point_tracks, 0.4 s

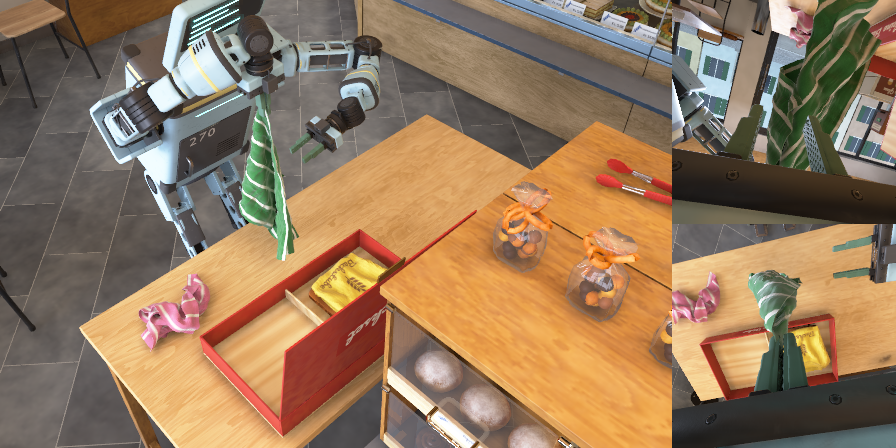R -177 -281 1624, 2 68 74, 71 -53 47, 2. L -104 -203 1898, -72 63 -29, 68 56 -48, 44. Base. Camera 1433, -2 -72 -69
0: (258.5, 68.2, 1.536)
1: (260.2, 111.5, 1.619)
2: (267.0, 107.5, 1.629)
10: (329.0, 128.4, 1.933)
11: (306.3, 158.4, 1.883)
12: (291.8, 147.2, 1.914)
base: (0.000, 0.000, 0.000)

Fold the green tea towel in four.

0: (260.9, 68.2, 1.537)
1: (262.5, 113.0, 1.615)
2: (268.7, 107.7, 1.630)
10: (326.1, 130.9, 1.934)
11: (302.4, 159.7, 1.882)
12: (288.9, 149.0, 1.911)
